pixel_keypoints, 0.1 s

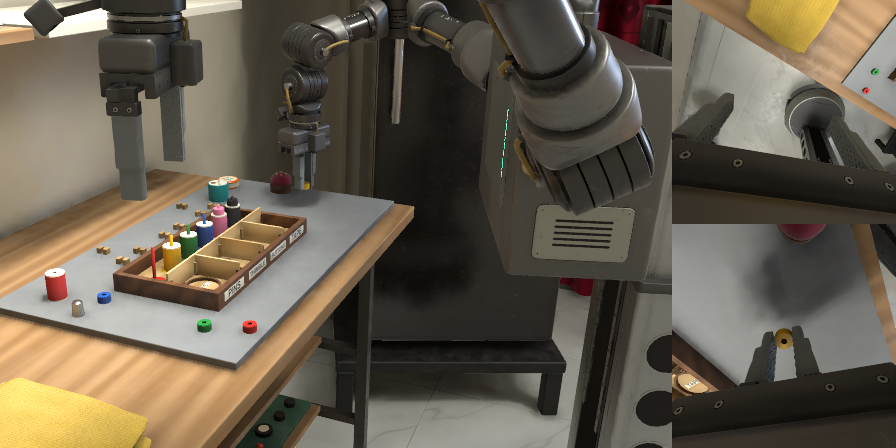R -67 -89 1568, -2 93 36, 65 -27 72, 20. L -166 -54 680, -2 93 36, 8 -35 93, 110. Camera 549, 2 -93 -36

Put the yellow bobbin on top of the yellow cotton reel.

R452353466449439471456436462 L311212500
